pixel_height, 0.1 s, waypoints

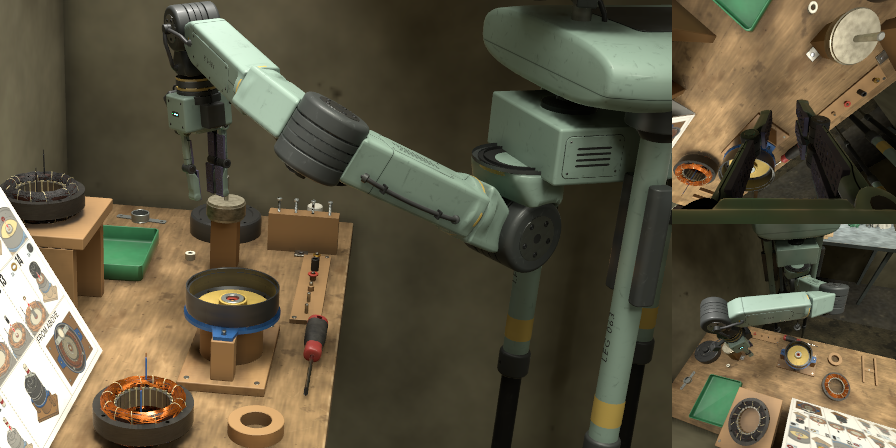R -166 579 1635, 10 99 -4, 77 -5 64, 28. Base. Camera 768, 2 36 93, 100 -6 0

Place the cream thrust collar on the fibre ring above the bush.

R194159198494461497500 B500500500
